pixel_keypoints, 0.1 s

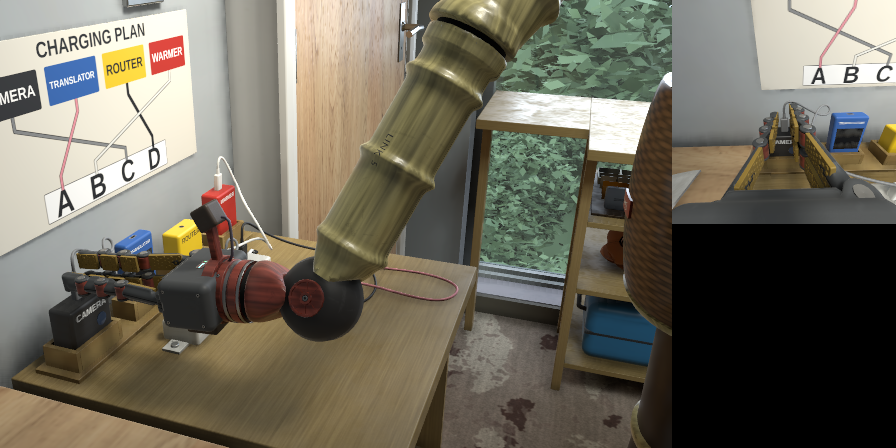R -274 58 751, -94 -5 35, 34 -38 86, 17. Base. Camera 457, 1 -92 -39

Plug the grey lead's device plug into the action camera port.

R346591500241591497266565504 B500500500
